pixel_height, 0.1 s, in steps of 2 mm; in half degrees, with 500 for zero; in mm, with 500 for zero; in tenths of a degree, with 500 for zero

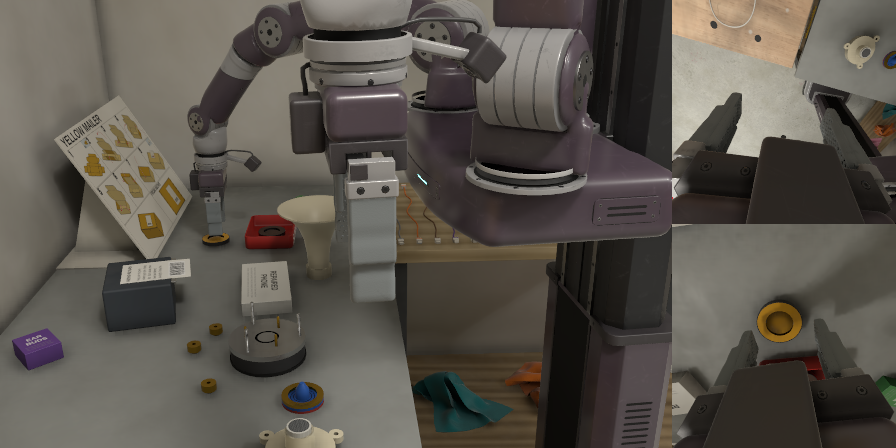R -267 535 1422, -1 100 0, -7 0 100, 68. L 13 203 474, 1 100 0, -9 0 100, 94. Base. Camera 1399, -1 36 93, 100 3 0

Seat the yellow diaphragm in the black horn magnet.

R216222432500500500500 L361251598500500500500
